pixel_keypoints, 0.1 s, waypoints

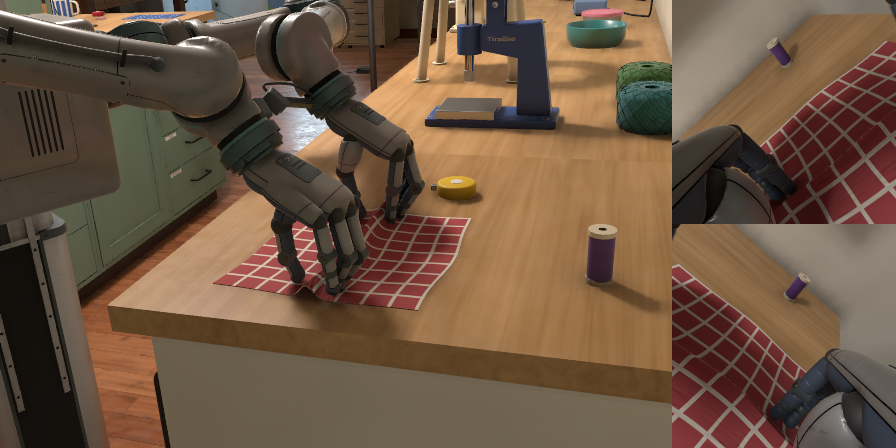R -10 49 783, 7 92 38, 93 8 -36, 33, tips 15 15 122, 21 62 123, 4 65 123, -12 65 119, -28 73 108. L 53 -17 937, 5 93 38, -93 -9 35, 28, tips 15 -23 122, 21 -63 123, 4 -69 123, -12 -62 120, -27 -69 108. Camera 354, -6 -93 -37

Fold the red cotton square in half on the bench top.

R482410502468573502512581504t500499500i500495499m500494500r500495500l500496500 L540340501528481500557485504t500494500i500505499m500505500r500506500l500505500
